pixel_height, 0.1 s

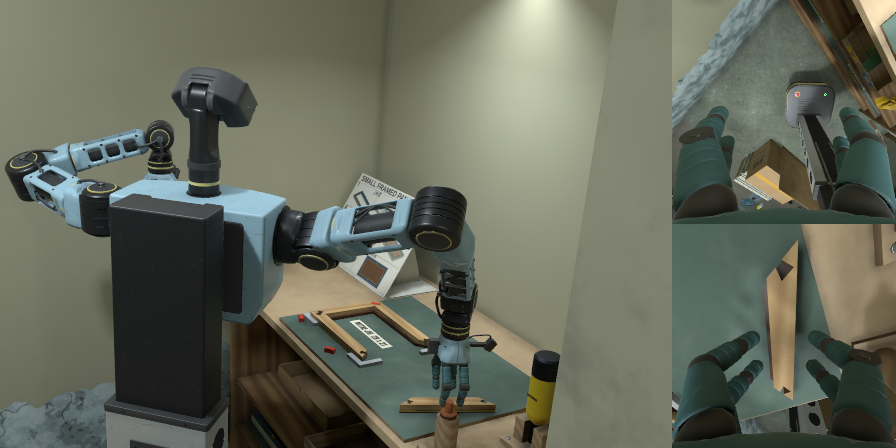R 287 833 1472, 0 100 0, 10 0 -100, 49, tips 19 -33 130, 19 33 131, -19 33 131, -19 -32 131. L -395 606 1813, 0 100 0, 97 0 -26, 112, tips 19 66 131, 19 -66 131, -19 -66 131, -19 66 131. Base. Camera 886, 2 30 95, 100 -6 0

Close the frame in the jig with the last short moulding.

R447393048500500500494t500504501i500495500m500495500r500505500 L160224280500500500500 B500500500
